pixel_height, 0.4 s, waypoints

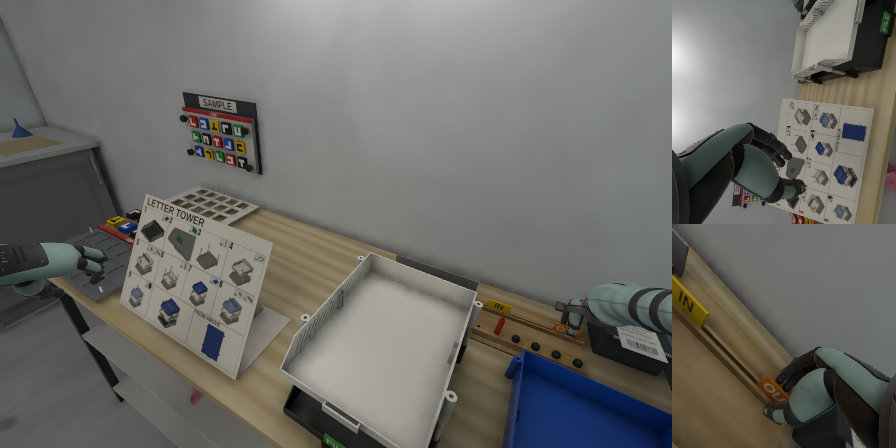R 586 578 504, 0 100 0, 50 0 87, 25, tips 13 20 105, 18 58 105, 3 58 105. L -344 293 311, -28 84 47, -74 12 -67, 28, tips 12 -19 105, 18 -60 106, 3 -60 105. Base. Head -26 26. Camera 617, 2 51 86, 100 -4 0

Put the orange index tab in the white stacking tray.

R566328039500500500486t500509501i500495500m500495501 L073283325499500501501t500499500i500499500m500500500 B500500501
